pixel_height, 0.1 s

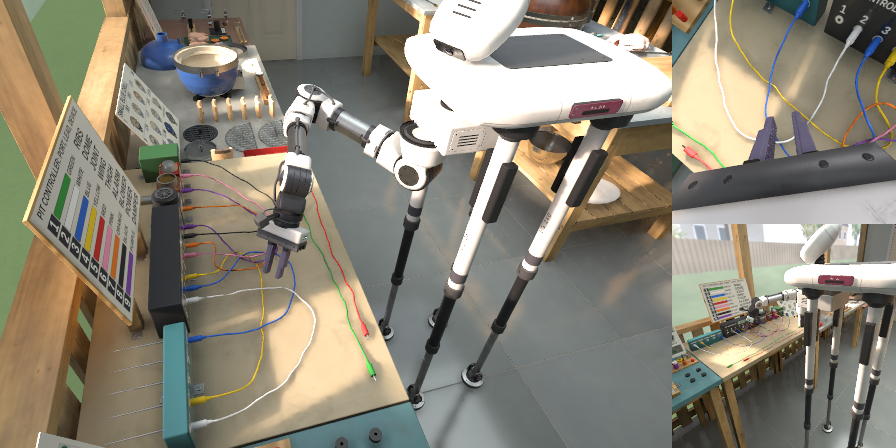R -109 774 684, -23 87 -44, -89 0 46, 23. Base. Camera 882, 4 67 74, 100 -5 0

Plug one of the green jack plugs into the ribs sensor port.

R290281108500482500500 B500500500
